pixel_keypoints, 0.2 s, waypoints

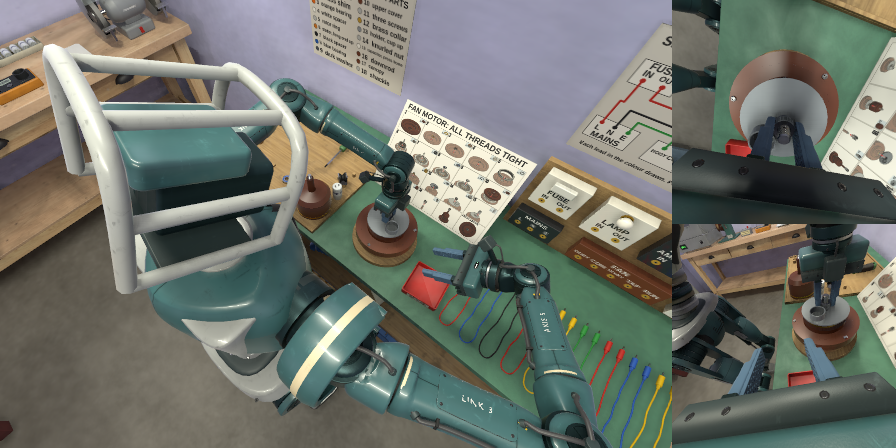R 236 93 772, -72 -11 68, 52 -73 44, 55. L 155 -26 933, 3 52 85, 62 -68 39, 25. Base. Camera 928, -3 -52 -85

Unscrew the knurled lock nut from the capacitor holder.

R647572500 L557448500555480498548491502 B500500500
